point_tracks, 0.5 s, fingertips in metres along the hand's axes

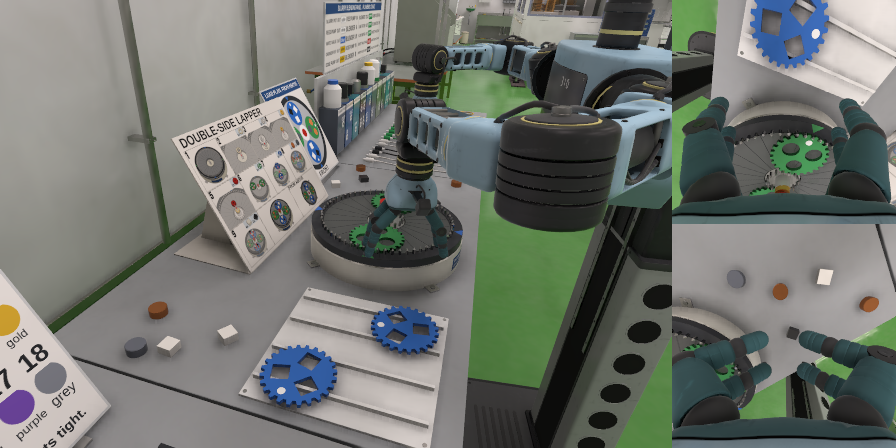R 224 -210 1157, -3 89 46, 83 -23 50, 26, tips 19 -21 109, 19 21 109, -19 21 109, -19 -21 109. L 121 37 761, -3 88 47, -100 -1 -6, 112, tips 18 66 131, 19 -66 131, -19 -66 131, -19 65 131. Base. Camera 503, 3 -88 -47
0: (423.9, 99.4, 1.101)
1: (412.1, 146.2, 1.146)
2: (424.6, 143.8, 1.168)
3 thumb: (0.019, -0.021, 0.109)
4 index: (0.019, 0.021, 0.109)
5 middle: (-0.019, 0.021, 0.109)
6 ring: (-0.019, -0.021, 0.109)
10: (411.5, 181.1, 0.705)
11: (366.6, 243.9, 0.758)
12: (440.3, 244.2, 0.765)
13 thumb: (0.018, 0.066, 0.131)
14 index: (0.019, -0.066, 0.131)
15 middle: (-0.019, -0.066, 0.131)
16 ring: (-0.019, 0.065, 0.131)
base: (0.000, 0.000, 0.000)

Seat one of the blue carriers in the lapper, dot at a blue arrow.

0: (424.0, 99.5, 1.101)
1: (412.1, 146.2, 1.145)
2: (424.6, 143.8, 1.168)
5 middle: (-0.019, 0.020, 0.109)
10: (415.0, 211.7, 0.663)
11: (384.2, 293.9, 0.674)
12: (425.6, 260.1, 0.765)
14 index: (0.019, -0.065, 0.132)
